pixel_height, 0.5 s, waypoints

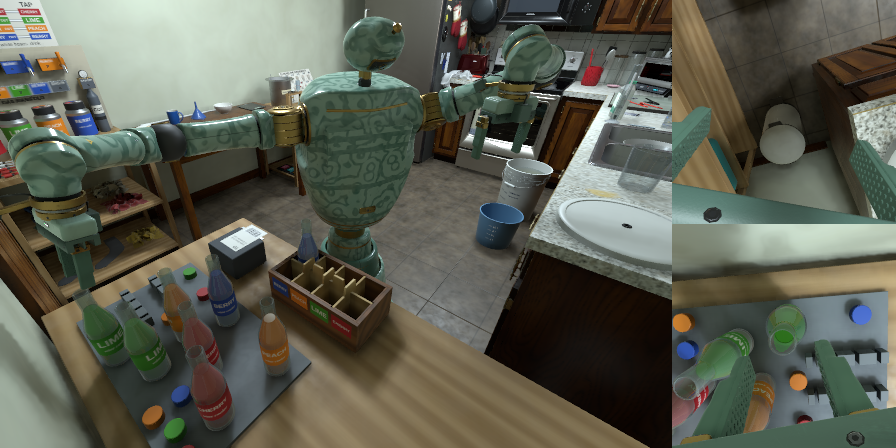R -459 383 416, -11 98 -17, -85 0 53, 48. L 385 266 723, 0 100 0, 94 0 34, 110. Base. Camera 615, 0 55 83, 100 0 0

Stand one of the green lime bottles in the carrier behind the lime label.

R084301173 L496149349 B500500500
